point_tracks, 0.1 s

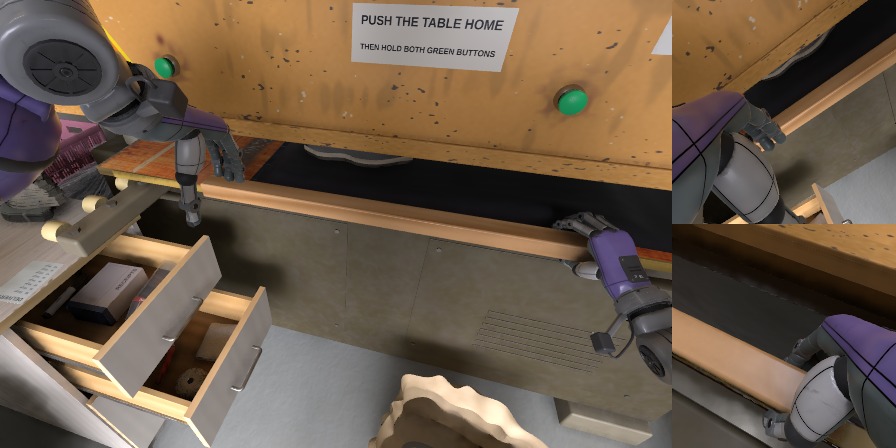R 409 30 595, -14 -21 97, -3 -98 -21, 28, tips 17 28 122, 21 71 126, 4 71 125, -12 70 121. L -156 -41 426, 0 77 63, -27 61 -74, 84, tips 15 3 125, 21 -96 126, 4 -96 125, -12 -97 121. Camera 391, 0 -77 -63
0: (626.1, 260.1, 0.479)
1: (558.4, 252.0, 0.600)
2: (561.4, 226.4, 0.590)
3: (0.017, 0.028, 0.122)
4: (0.021, 0.071, 0.126)
5: (0.004, 0.071, 0.125)
6: (-0.012, 0.070, 0.121)
10: (189.2, 98.2, 0.350)
11: (191.4, 215.4, 0.387)
12: (235.3, 172.0, 0.465)
13: (0.015, 0.003, 0.125)
14: (0.021, -0.096, 0.126)
15: (0.004, -0.096, 0.125)
16: (-0.012, -0.097, 0.121)

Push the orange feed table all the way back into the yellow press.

0: (623.4, 252.4, 0.487)
1: (557.6, 245.5, 0.607)
2: (558.9, 227.8, 0.602)
3: (0.018, 0.053, 0.114)
4: (0.021, 0.049, 0.119)
5: (0.004, 0.059, 0.122)
6: (-0.012, 0.067, 0.121)
10: (190.6, 98.4, 0.352)
11: (192.5, 215.0, 0.389)
12: (236.1, 171.9, 0.467)
13: (0.015, 0.004, 0.124)
15: (0.004, -0.097, 0.125)
16: (-0.012, -0.098, 0.121)
